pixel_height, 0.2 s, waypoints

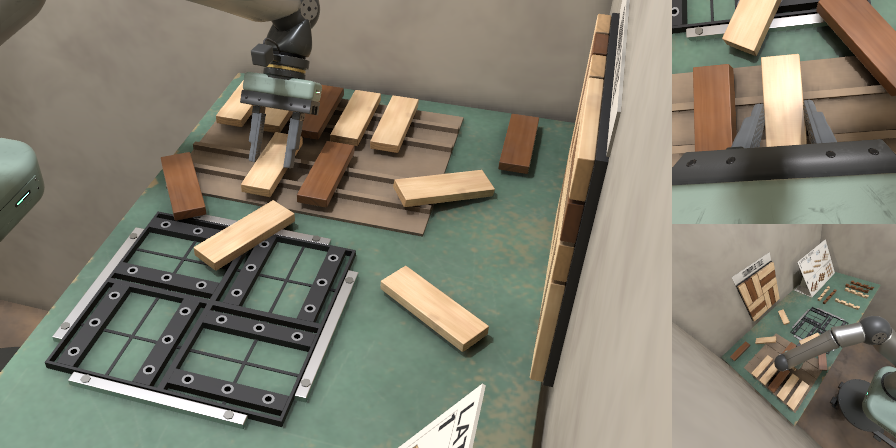R -102 727 1040, -16 83 -53, -95 0 30, 45. Camera 765, 0 64 77, 100 1 0

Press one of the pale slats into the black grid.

R269132082499499501490
